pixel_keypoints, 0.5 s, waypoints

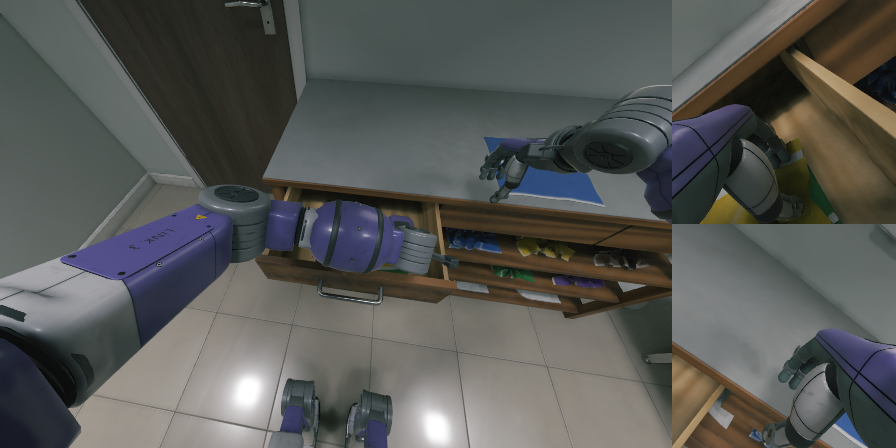R 325 -81 469, 0 56 83, 12 -83 55, 50, tips 14 14 124, 21 79 125, 4 79 125, -13 80 122. L 164 55 607, 1 51 86, -15 85 -50, 40, tips 15 -19 124, 21 -73 125, 4 -74 125, -12 -74 122. Base. Head 8 56. Camera 1226, 0 -56 -83

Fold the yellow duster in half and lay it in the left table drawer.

R695365500658458504649425497t500500500i499500500m500499500r500500500 L570492511559532522558522490t504465490i499521495m500513497r500509500 E500499
